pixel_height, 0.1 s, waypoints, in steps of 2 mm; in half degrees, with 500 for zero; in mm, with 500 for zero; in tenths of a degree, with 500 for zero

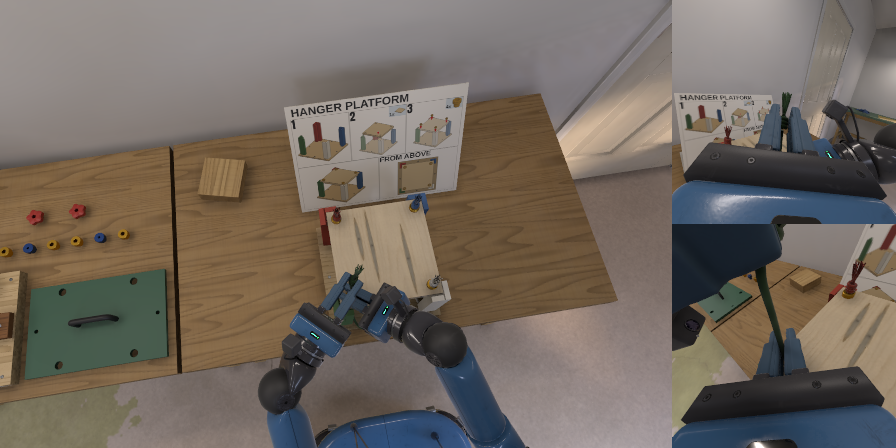R 14 877 163, -75 44 49, 54 0 84, 9. L 22 761 159, 56 -20 80, 82 0 -57, 15. Base. Camera 1940, -1 94 33, 100 1 0

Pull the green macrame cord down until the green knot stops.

R345291530500500500516 L350282588501500500498 B500500500
